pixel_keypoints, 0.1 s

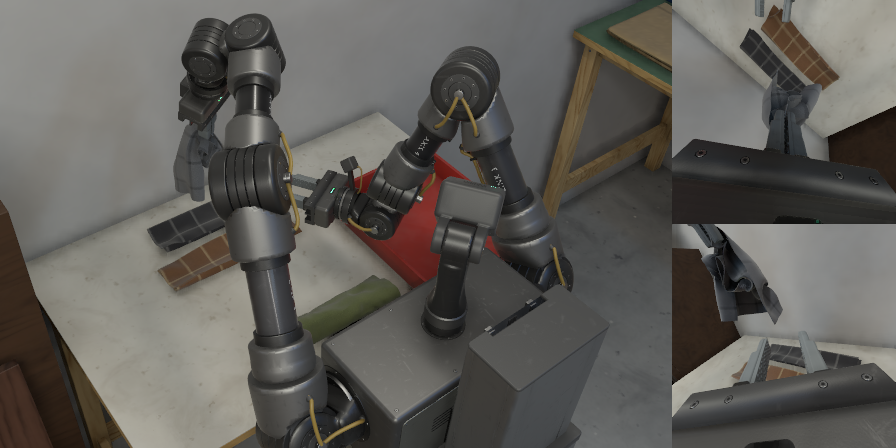R -105 -73 1587, -92 -27 28, 39 -63 68, 40. L -228 -167 1454, -16 49 86, -44 74 -51, 3. Base. Camera 1212, 3 -72 -69

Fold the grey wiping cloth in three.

R502466500 L372293500366366499375349501 B500500500
